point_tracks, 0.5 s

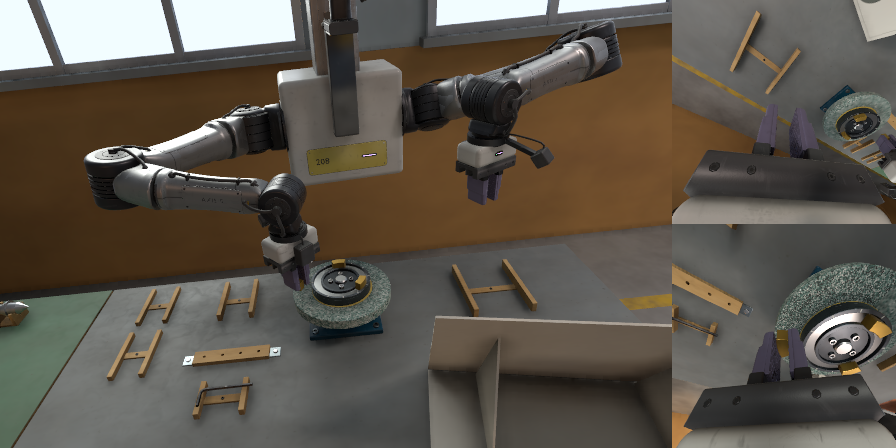R -77 107 828, 9 86 50, 69 -41 59, 14. L 275 -57 794, 9 86 49, -86 32 -39, 19. Base. Camera 627, -9 -86 -49
0: (286.5, 224.8, 0.768)
1: (288.9, 282.3, 0.818)
2: (301.9, 273.8, 0.838)
10: (487.4, 129.9, 0.735)
11: (474.4, 195.4, 0.787)
12: (489.5, 189.4, 0.802)
base: (0.000, 0.000, 0.000)

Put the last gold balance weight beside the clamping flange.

0: (311.2, 224.0, 0.769)
1: (314.1, 279.1, 0.825)
2: (322.7, 275.0, 0.833)
10: (487.4, 129.9, 0.735)
11: (474.4, 195.4, 0.787)
12: (489.4, 189.5, 0.802)
